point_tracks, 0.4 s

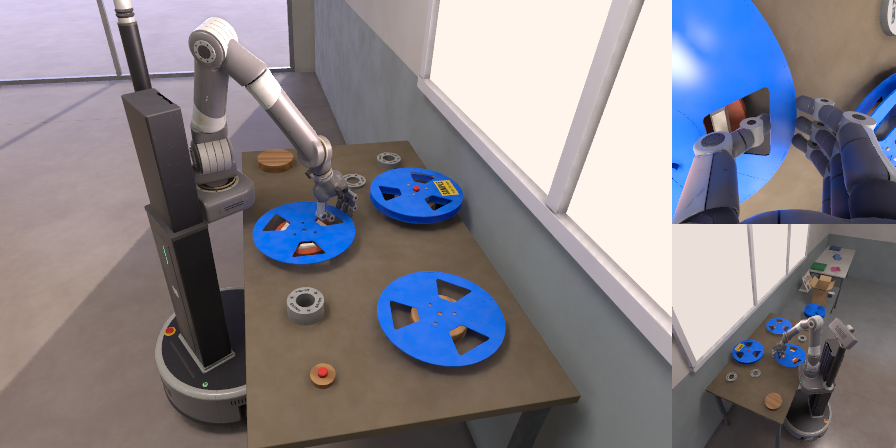R 9 -40 1558, 26 63 74, 72 -63 28, 29, tips 0 -27 175, 30 23 177, 0 26 178, -30 23 177. Base. Camera 937, 1 -81 -59
0: (328.0, 187.0, 1.470)
1: (332.3, 215.8, 1.552)
2: (342.9, 206.7, 1.565)
3: (0.000, -0.027, 0.175)
4: (0.030, 0.023, 0.177)
5: (0.000, 0.026, 0.178)
6: (-0.030, 0.023, 0.177)
base: (0.000, 0.000, 0.000)

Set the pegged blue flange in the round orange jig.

0: (328.1, 188.5, 1.474)
1: (334.0, 215.8, 1.557)
2: (341.2, 209.6, 1.567)
3: (0.000, -0.024, 0.174)
4: (0.030, 0.021, 0.177)
5: (0.000, 0.023, 0.177)
6: (-0.030, 0.021, 0.177)
